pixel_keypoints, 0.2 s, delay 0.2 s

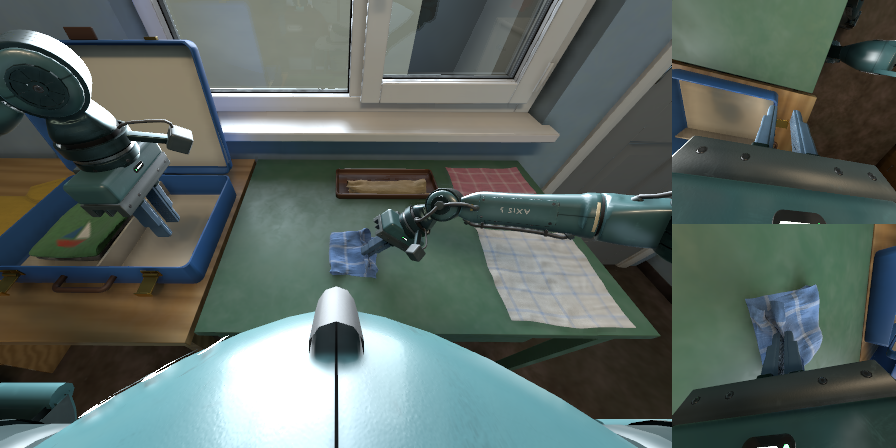R 77 66 584, -64 50 58, -76 -42 -49, 4. L -272 -2 381, 1 65 76, 1 76 -65, 20. Base. Head 0 50. Camera 1266, 0 -65 -76

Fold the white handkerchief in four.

R570502497536542504525533490
